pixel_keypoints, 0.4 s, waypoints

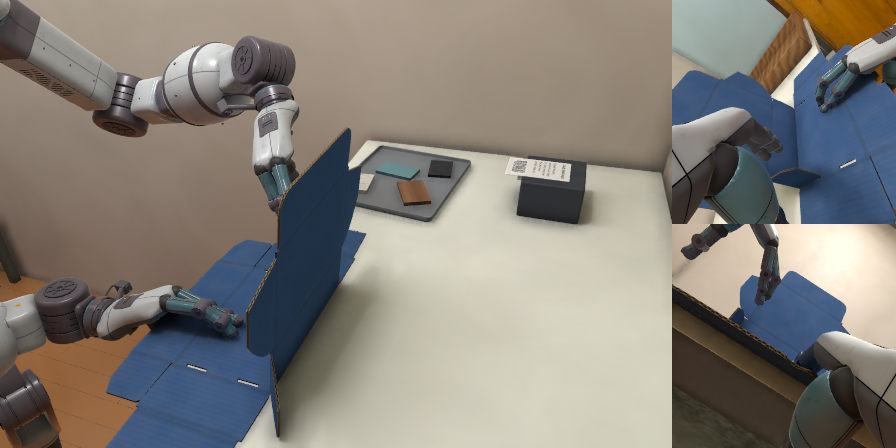R -193 190 869, 80 60 8, 52 -61 -60, 119, tips 21 -14 152, 30 131 153, 6 131 154. L -59 -27 920, 42 83 37, 9 -44 90, 119, tips 21 14 152, 30 -130 154, 6 -130 154. Base. Camera 1370, -5 -85 -53

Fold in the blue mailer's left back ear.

R315619502361715503395659510t500501500i501500499m500486502 L433379501469452500460501506t500500500i501500500m500500500 B500500500
